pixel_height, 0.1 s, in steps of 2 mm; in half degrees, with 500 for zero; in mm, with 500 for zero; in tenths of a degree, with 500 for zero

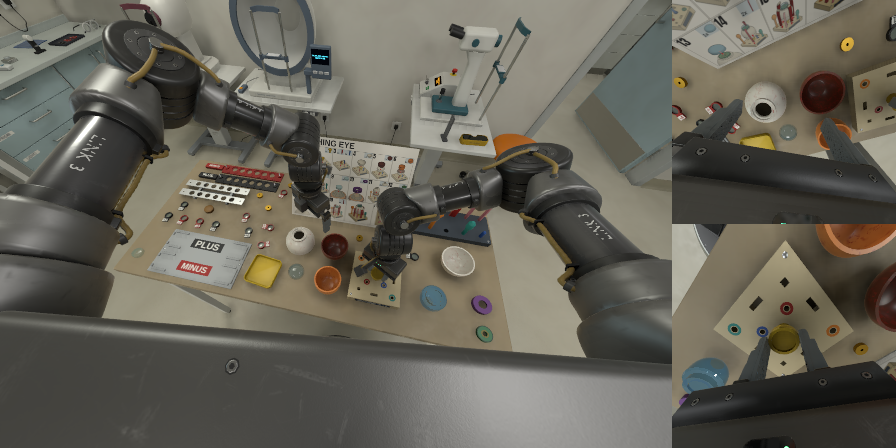R 130 659 251, 0 100 0, -73 0 68, 41. L -71 575 401, 0 100 1, 69 1 -72, 110. Base. Camera 1582, 0 84 55, 100 0 0

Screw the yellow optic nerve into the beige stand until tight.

R377271461500564500492 L312216503
